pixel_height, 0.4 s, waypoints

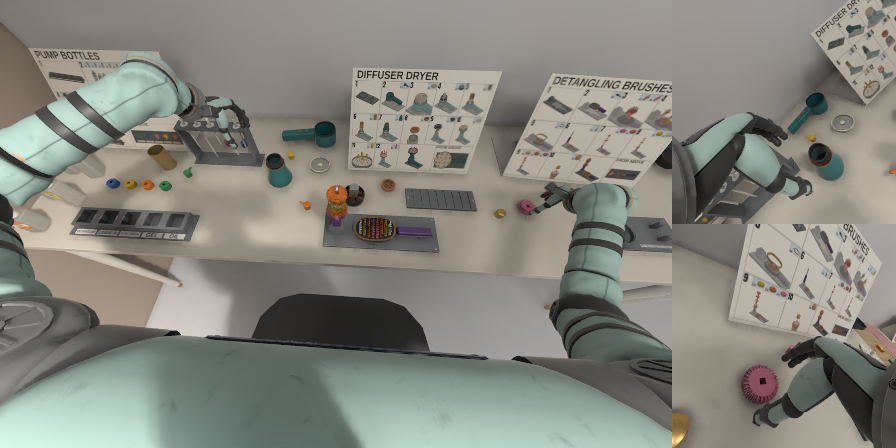R 619 582 369, -14 98 16, 75 0 66, 72, tips 13 -3 104, 18 81 105, 3 82 105. L -240 387 454, 19 98 -3, -17 1 -98, 61, tips 13 -3 105, 18 -76 105, 3 -76 105. Base. Camera 629, 0 89 46, 100 0 0

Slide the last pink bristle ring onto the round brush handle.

R527205012500500500499t500500500i500500500m500500500 L239133242t500500500i500500500m500500500 B500500500
